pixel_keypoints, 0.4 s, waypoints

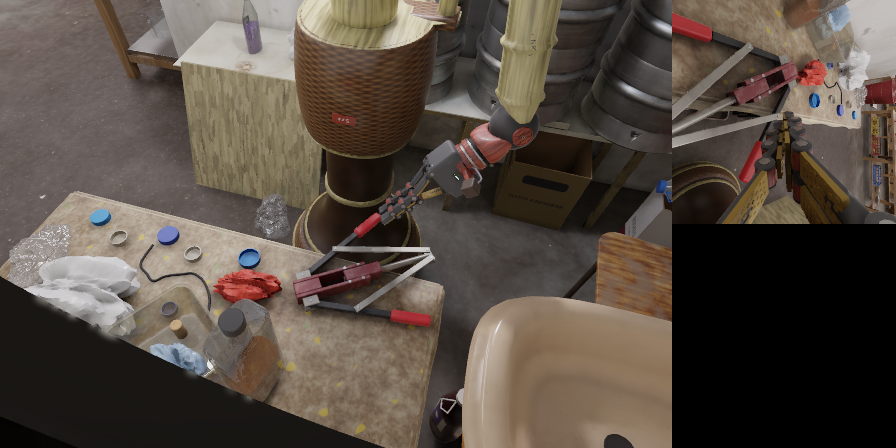R 108 -20 852, -74 55 40, -67 -54 -51, 0. Camera 802, -2 -62 -79

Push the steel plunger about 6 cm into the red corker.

R656447553608499544603492534
